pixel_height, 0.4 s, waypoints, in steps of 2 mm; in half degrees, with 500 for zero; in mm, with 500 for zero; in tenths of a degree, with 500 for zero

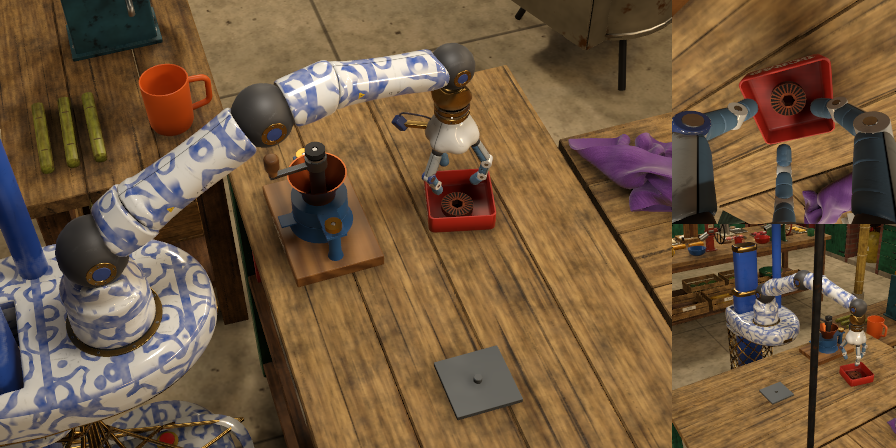R 133 1398 1374, 3 100 2, 68 -3 73, 62, tips 0 -38 146, 34 20 146, -34 20 146. Base. Camera 2295, -4 74 67, 100 5 0

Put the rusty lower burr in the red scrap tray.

R433161473500500500501t500499501i500500500m500500500 B500500500
